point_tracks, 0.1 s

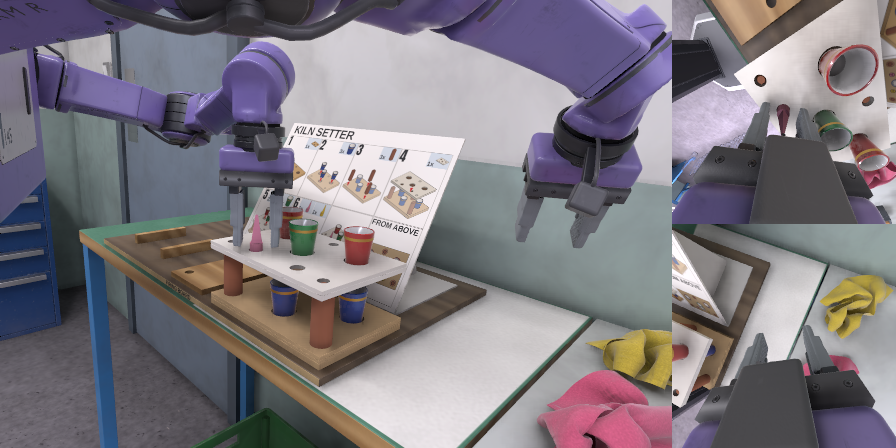R 255 7 524, 7 67 74, 98 11 -19, 52. L -111 17 614, -6 97 25, 99 4 10, 40. Base. Camera 307, 6 -97 -25
0: (584.5, 148.8, 0.435)
1: (517.3, 225.9, 0.530)
2: (582.0, 232.5, 0.517)
10: (257.3, 148.6, 0.584)
11: (277.2, 235.9, 0.617)
12: (234.0, 234.4, 0.611)
base: (0.000, 0.000, 0.000)

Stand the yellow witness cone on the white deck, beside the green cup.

0: (584.4, 148.4, 0.435)
1: (517.3, 225.5, 0.530)
2: (582.0, 232.2, 0.517)
10: (257.5, 120.2, 0.576)
11: (277.7, 210.2, 0.609)
12: (234.0, 208.4, 0.603)
